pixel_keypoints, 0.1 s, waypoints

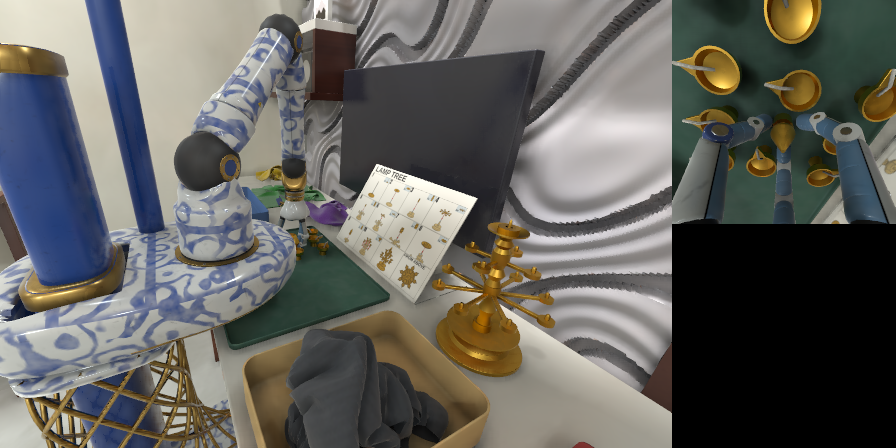R -132 59 990, -3 92 39, 98 -5 20, 33, tips 0 -24 147, 21 12 147, -22 13 146. Base. Camera 1255, 4 -92 -39

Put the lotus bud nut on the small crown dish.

R458474500453526501465525499t500509500i492495500m508495500 B500500500
